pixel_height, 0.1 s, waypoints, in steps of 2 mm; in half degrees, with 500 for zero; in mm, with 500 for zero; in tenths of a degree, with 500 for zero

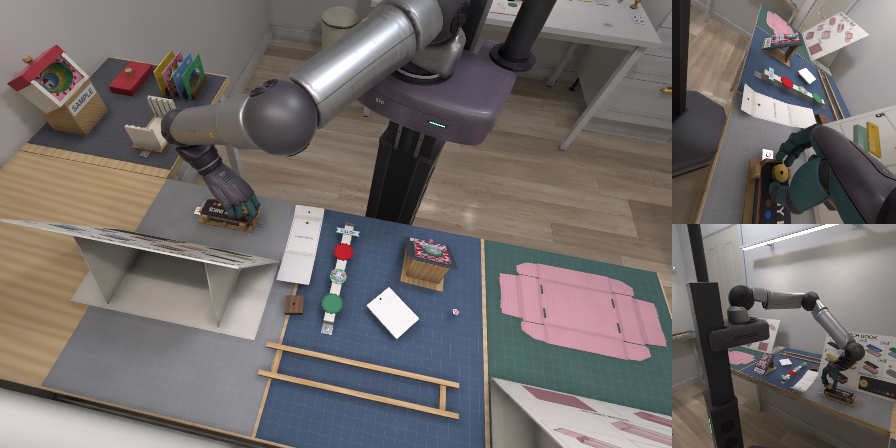R -196 733 520, -1 100 0, 81 1 -58, 29, tips 15 25 124, 24 69 126, 6 69 125, -10 41 65, -21 39 59. Base. Camera 1644, 4 83 55, 100 -4 0

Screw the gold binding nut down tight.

R243208456500402499501t500499500i500500500m500500500r500500501l500500501 B500500500
